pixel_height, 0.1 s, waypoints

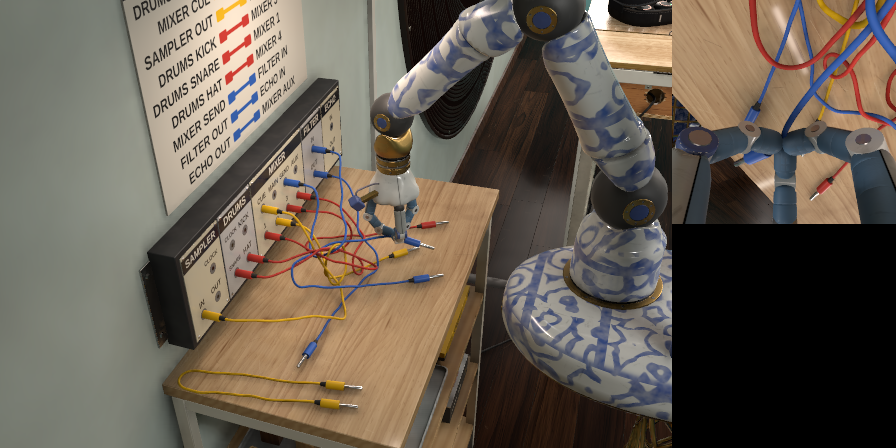R 70 800 1139, 1 100 1, -18 0 98, 0, tips 0 -10 134, 7 4 133, -4 4 134. Base. Camera 896, -3 56 83, 100 5 0

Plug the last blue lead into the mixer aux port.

R394222113501451494500t500509494i489494492m510493491 B500500500
